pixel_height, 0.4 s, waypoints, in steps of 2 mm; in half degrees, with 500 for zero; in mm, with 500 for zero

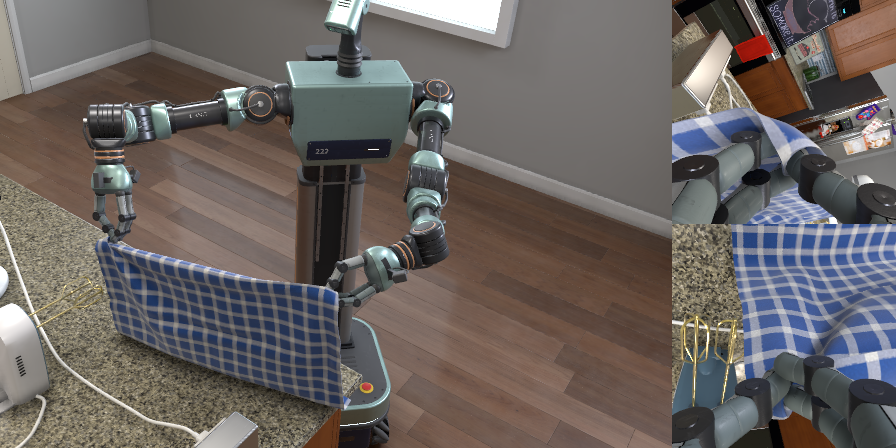R -418 860 1185, 7 90 -43, 92 -23 -33, 0, tips 0 -5 146, 12 2 147, -12 7 147. L 37 847 1007, -84 18 -52, -36 -89 27, 0, tips 0 7 146, 12 -5 149, -12 2 146. Camera 2061, 3 56 83, 100 -6 0

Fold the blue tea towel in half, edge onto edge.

R121230602503502497501t500507497i500495498m500493498 L335291608503500502501t500487494i500515494m500507496
